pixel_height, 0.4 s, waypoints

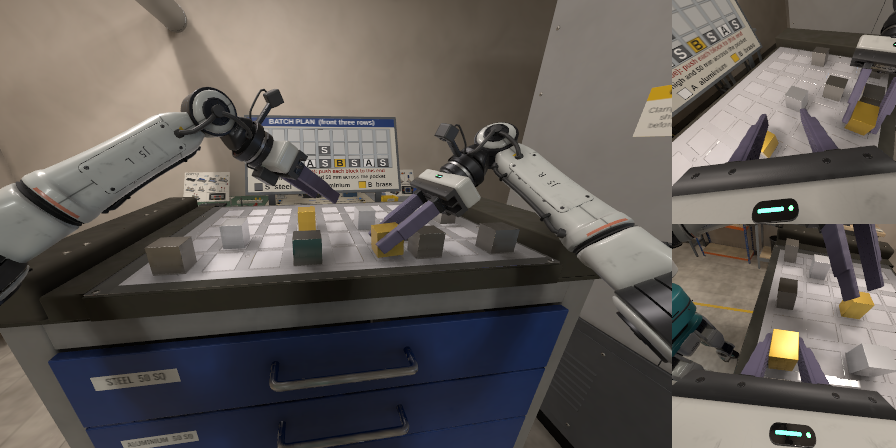R 85 169 400, -76 65 -9, -13 -1 99, 42. L -30 104 511, 60 57 56, 69 0 -73, 60. Base. Head 2 19. Camera 448, 0 33 95, 100 0 0

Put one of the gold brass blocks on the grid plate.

R378240278500500501490 L321193344500500500500 B500500500 E500500
